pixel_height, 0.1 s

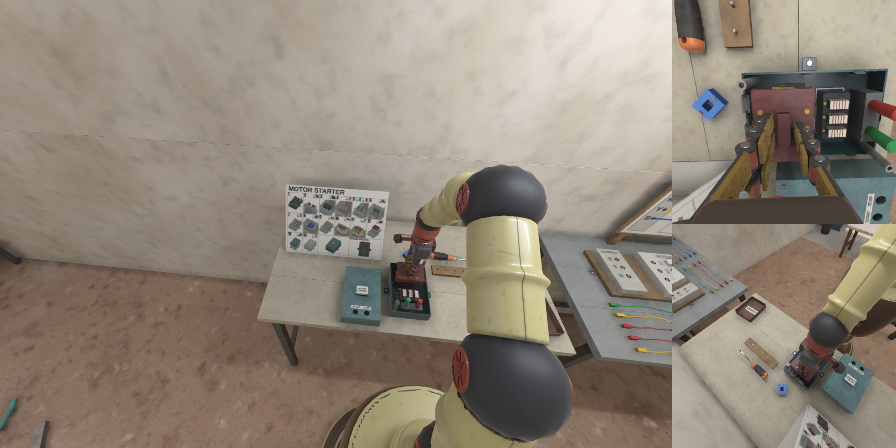R 286 863 545, 0 100 -1, -10 -1 -100, 25. Base. Camera 972, 0 75 67, 100 0 0

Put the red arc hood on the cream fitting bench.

R411267109500500501482 B500500500
